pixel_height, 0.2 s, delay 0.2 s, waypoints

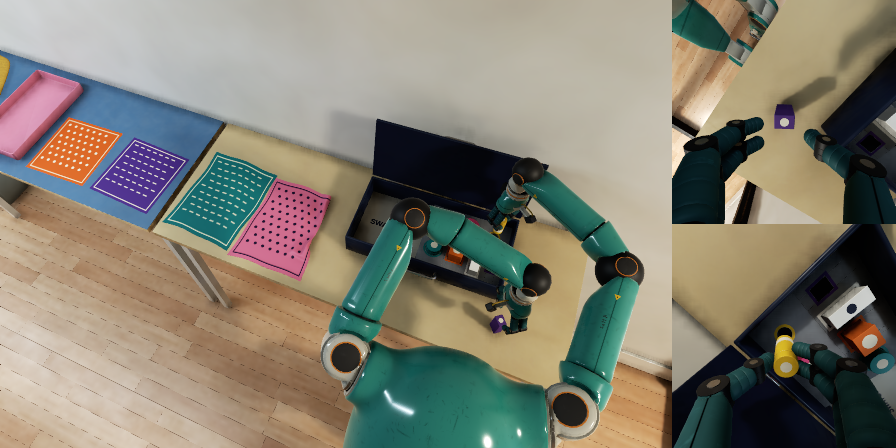R 424 1191 686, 0 100 0, -88 1 -47, 17, tips 0 -17 145, 12 17 147, -12 17 147. L 390 1215 415, 0 100 1, -23 -1 97, 43, tips 0 31 145, 12 -30 147, -12 -30 147. Base. Camera 1329, -4 87 50, 100 4 0

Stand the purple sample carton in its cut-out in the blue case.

R500223122500499500486t500510497i500492498m500493497 L503316098500501500501t500500500i500500500m500500500 B500500500
